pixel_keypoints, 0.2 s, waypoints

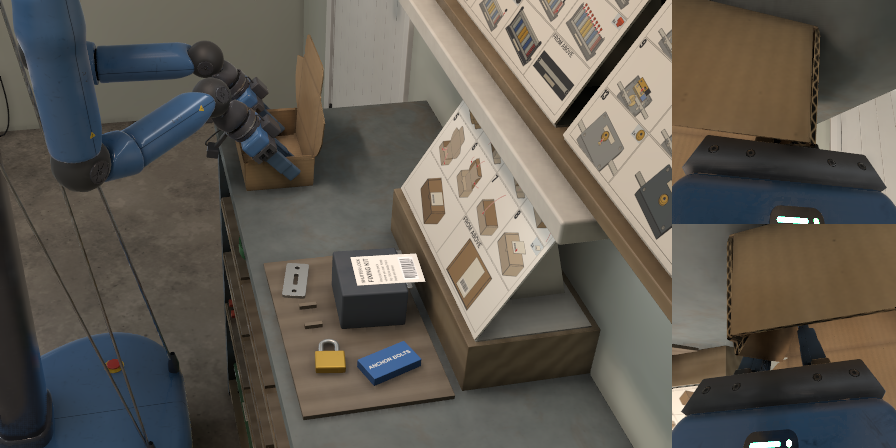R -93 -116 2004, 64 54 55, -19 -58 80, 36. L -130 -211 2163, 61 56 56, -20 -58 79, 13. Base. Camera 1124, 3 -81 -59

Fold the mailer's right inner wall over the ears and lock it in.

R414363499455423503452408496 L402306502439353499440361504 B500500500
